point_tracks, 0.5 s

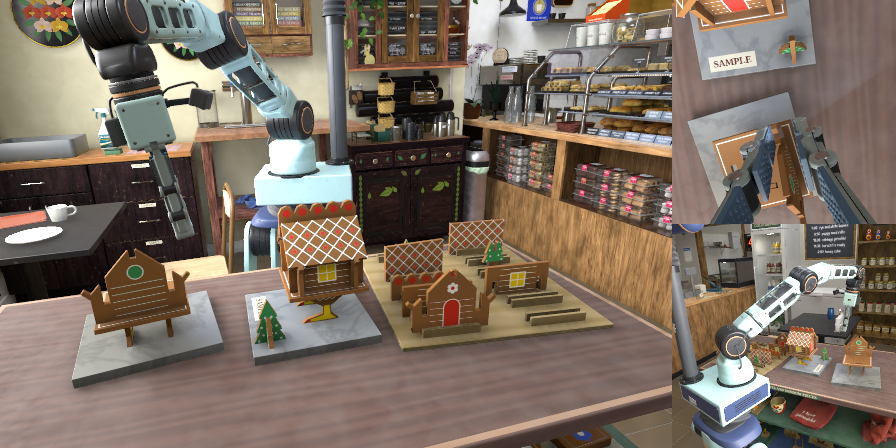R -234 -4 662, 18 91 37, 37 28 -89, 21. Base. Camera 427, -4 -95 -31
0: (153.6, 142.2, 0.618)
1: (179.4, 216.4, 0.680)
2: (180.9, 224.1, 0.644)
base: (0.000, 0.000, 0.000)

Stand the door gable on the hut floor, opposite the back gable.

0: (245.1, 146.5, 0.629)
1: (260.2, 220.0, 0.690)
2: (264.4, 228.1, 0.652)
